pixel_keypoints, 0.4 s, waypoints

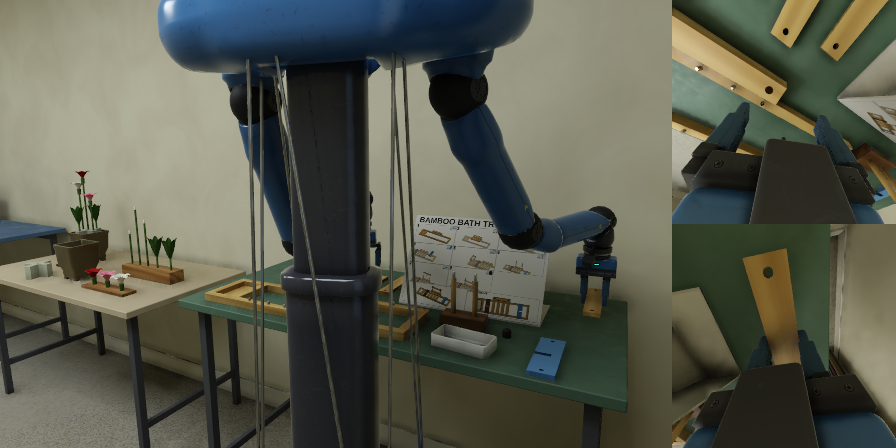R 711 208 1282, 4 98 20, 85 7 -52, 39. L 81 142 1484, 2 99 17, 99 0 -15, 94. Base. Camera 1306, -2 -99 -17

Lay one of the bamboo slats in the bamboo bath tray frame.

R719509442709570456729574456 L524509500 B500500500
